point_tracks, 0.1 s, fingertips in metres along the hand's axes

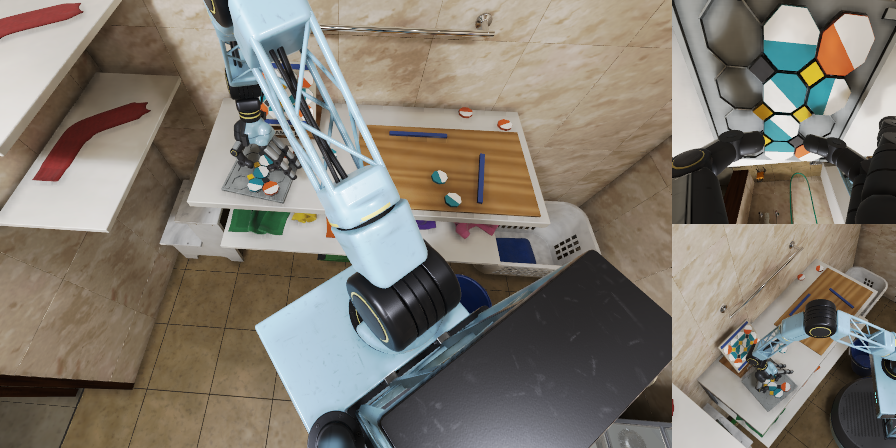R -247 -185 1027, -1 69 73, 98 16 -14, 46, tips 0 -36 158, 30 121 160, 0 34 161, -30 121 160. Camera 854, 0 -48 -88
0: (253.2, 134.1, 0.940)
1: (250.1, 165.4, 1.032)
2: (269.3, 168.2, 1.023)
3 thumb: (0.000, -0.036, 0.158)
4 index: (0.030, 0.121, 0.160)
5 middle: (0.000, 0.034, 0.161)
6 ring: (-0.030, 0.121, 0.160)

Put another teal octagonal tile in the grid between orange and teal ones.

0: (258.9, 127.7, 0.927)
1: (256.0, 160.4, 1.019)
2: (276.9, 161.4, 1.013)
3 thumb: (0.000, -0.038, 0.159)
4 index: (0.030, 0.123, 0.158)
5 middle: (0.000, 0.036, 0.161)
6 ring: (-0.030, 0.123, 0.158)
